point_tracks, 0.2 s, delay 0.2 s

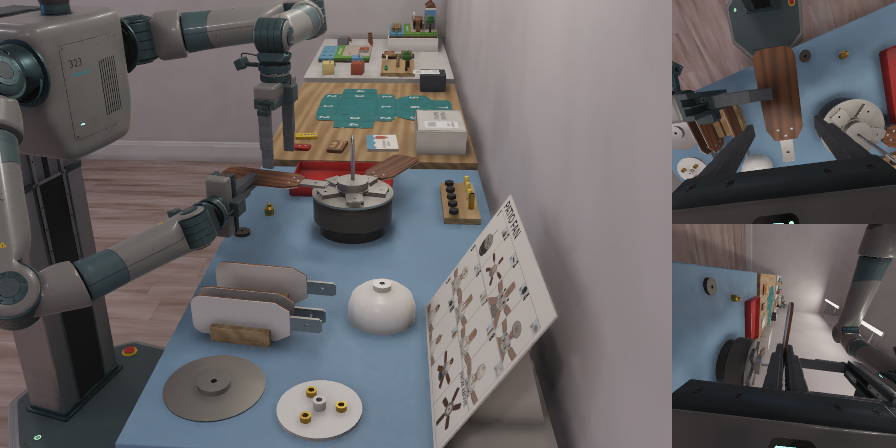R -191 -98 1523, 32 -41 85, -1 -90 -43, 5. L -127 -156 1503, 1 91 42, 31 -41 86, 110. Base. Camera 771, -1 -90 -43
0: (226.2, 200.0, 1.421)
1: (250.7, 184.8, 1.529)
2: (250.0, 174.6, 1.518)
10: (275.4, 100.2, 1.452)
11: (288.8, 144.2, 1.559)
12: (266.4, 162.7, 1.448)
base: (0.000, 0.000, 0.000)

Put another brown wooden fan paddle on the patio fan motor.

0: (226.2, 199.9, 1.421)
1: (250.6, 183.7, 1.527)
2: (250.1, 175.5, 1.519)
10: (276.2, 118.4, 1.468)
11: (289.3, 160.6, 1.575)
12: (267.1, 180.2, 1.463)
